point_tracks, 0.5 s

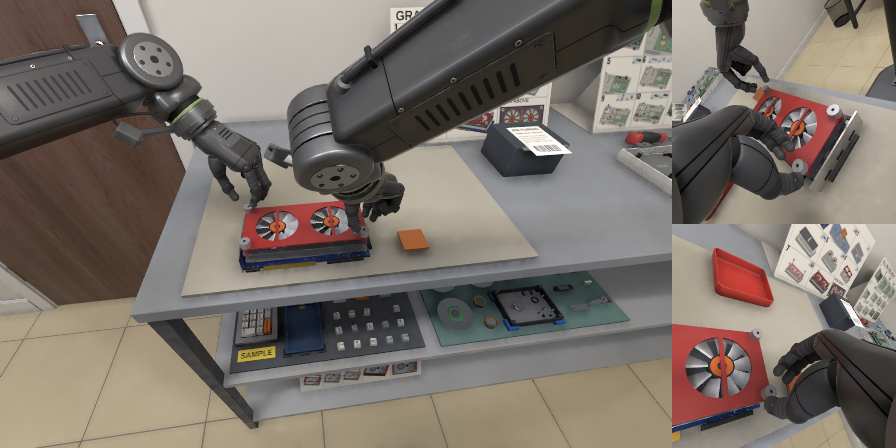R 41 -6 436, 0 71 71, 59 -57 57, 22, tips 13 22 105, 20 57 105, 5 57 105, -8 34 55, -18 33 50. L -148 -44 473, 0 71 71, -97 -17 17, 22, tips 13 -22 105, 20 -57 105, 5 -57 105, -8 -34 56, -18 -33 50. Base. Camera 386, 0 -71 -71
0: (369.4, 146.9, 0.351)
1: (354.5, 226.9, 0.424)
2: (369.8, 211.0, 0.448)
3: (0.013, 0.022, 0.105)
4: (0.020, 0.057, 0.105)
5: (0.005, 0.057, 0.105)
6: (-0.008, 0.034, 0.055)
7: (-0.018, 0.033, 0.050)
10: (223.2, 125.7, 0.388)
11: (231.5, 193.7, 0.477)
12: (255.5, 197.8, 0.470)
13: (0.013, -0.022, 0.105)
14: (0.020, -0.057, 0.105)
15: (0.005, -0.057, 0.105)
16: (-0.008, -0.034, 0.056)
17: (-0.018, -0.033, 0.050)
base: (0.000, 0.000, 0.000)

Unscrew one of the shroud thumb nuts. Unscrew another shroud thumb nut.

0: (368.9, 160.2, 0.363)
1: (356.4, 233.7, 0.439)
2: (367.6, 221.8, 0.457)
3: (0.013, 0.027, 0.105)
4: (0.020, 0.051, 0.105)
5: (0.005, 0.052, 0.105)
6: (-0.009, 0.034, 0.055)
10: (228.2, 138.1, 0.401)
11: (237.8, 202.8, 0.488)
12: (255.4, 205.9, 0.483)
13: (0.013, -0.027, 0.105)
14: (0.020, -0.051, 0.105)
15: (0.005, -0.052, 0.105)
16: (-0.008, -0.034, 0.055)
